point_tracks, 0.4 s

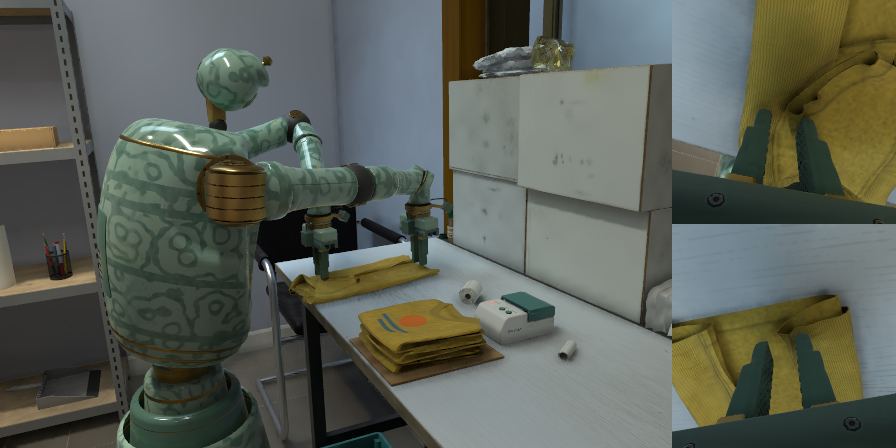R 223 94 1443, 6 97 24, 48 18 -86, 20. L -37 123 1387, 5 97 24, 47 19 -86, 22. Base. Camera 1228, -6 -97 -24
0: (417.4, 214.5, 1.414)
1: (413.9, 256.3, 1.460)
2: (423.1, 259.9, 1.426)
10: (318.0, 225.6, 1.359)
11: (324.3, 272.9, 1.369)
12: (317.0, 268.7, 1.405)
base: (0.000, 0.000, 0.000)

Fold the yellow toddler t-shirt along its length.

0: (416.3, 206.6, 1.405)
1: (412.5, 248.8, 1.452)
2: (422.4, 252.5, 1.415)
10: (315.4, 218.7, 1.366)
11: (322.0, 266.1, 1.375)
12: (314.3, 261.7, 1.413)
